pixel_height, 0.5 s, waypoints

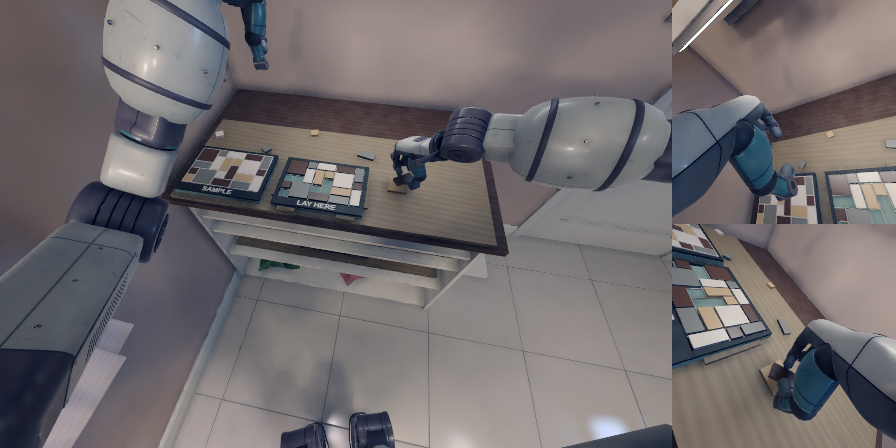R 195 554 522, 1 100 -1, -37 1 93, 9, tips 24 36 133, 26 77 136, 9 53 81. L -161 279 620, 0 100 0, 16 0 -99, 33, tips 23 -22 138, 24 -95 140, 9 -54 93. Base. Camera 615, 0 84 55, 100 0 0

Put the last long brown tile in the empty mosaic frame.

R359178060499442501491t501507497i501493497m500503498 L262058336500500500501t500500500i500500500m500500500 B500500500
